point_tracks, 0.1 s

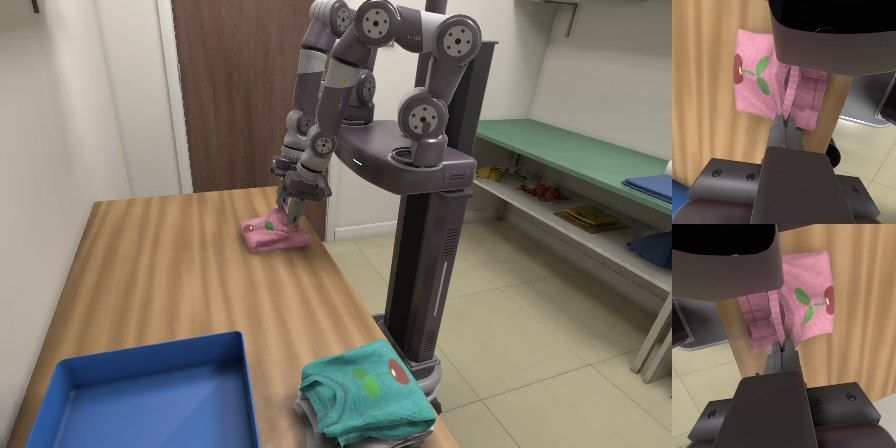R -152 -63 1135, -26 94 23, -88 -12 -46, 5. L -113 -14 1048, -36 82 45, 88 13 45, 5. Base. Camera 1326, 5 -89 -45
0: (291.0, 159.3, 1.107)
1: (285.3, 201.4, 1.140)
2: (277.0, 200.1, 1.129)
10: (306.7, 177.3, 0.994)
11: (296.1, 218.1, 1.053)
12: (287.3, 216.8, 1.042)
base: (0.000, 0.000, 0.000)

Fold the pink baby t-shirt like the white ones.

0: (296.7, 164.3, 1.121)
1: (290.1, 206.1, 1.151)
2: (281.5, 204.4, 1.138)
10: (312.6, 182.9, 1.003)
11: (300.7, 222.4, 1.064)
12: (291.4, 220.8, 1.052)
